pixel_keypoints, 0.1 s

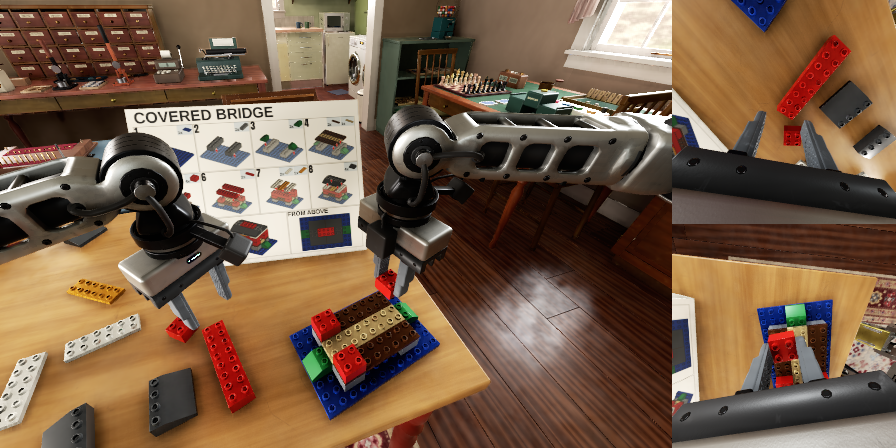R 81 81 410, 0 79 61, 60 49 -63, 30. L -182 114 393, 1 79 62, -52 53 -67, 46. Base. Camera 406, 0 -79 -62

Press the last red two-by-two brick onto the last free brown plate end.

R555496539541583509549595556 L311531530326651520363598526 B500500500
